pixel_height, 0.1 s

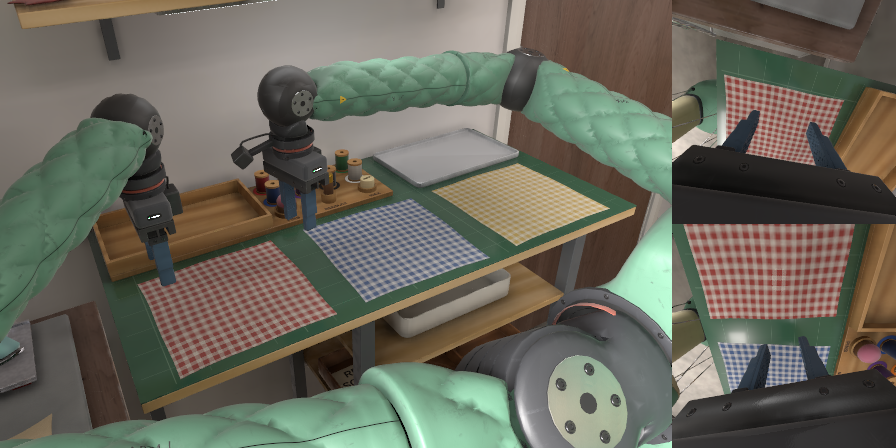R -78 475 808, 1 100 2, -67 0 74, 40. L -274 465 671, 1 100 0, -48 0 88, 66. Base. Camera 574, -2 52 85, 100 4 0

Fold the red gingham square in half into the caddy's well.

R292233078499515501500 L163279080500500501474 B500500500
